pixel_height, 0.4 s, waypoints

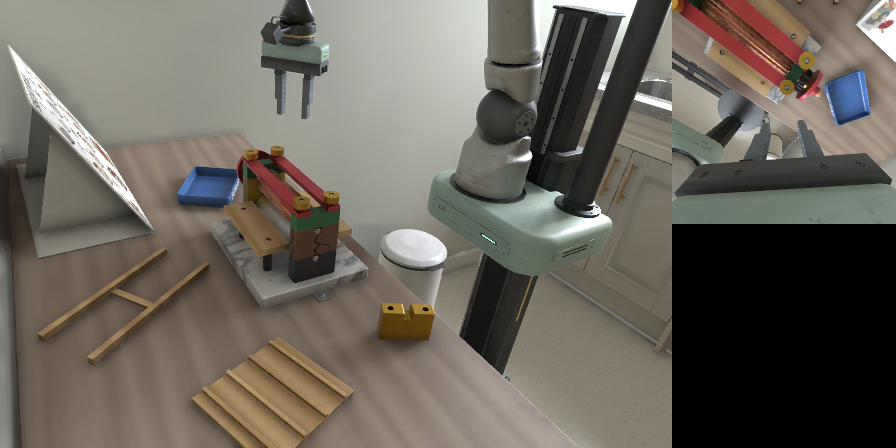R -57 278 888, 0 100 0, -95 0 30, 38. Base. Camera 506, 4 50 86, 100 -8 0

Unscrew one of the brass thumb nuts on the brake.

R277121221500537500500 B500500500
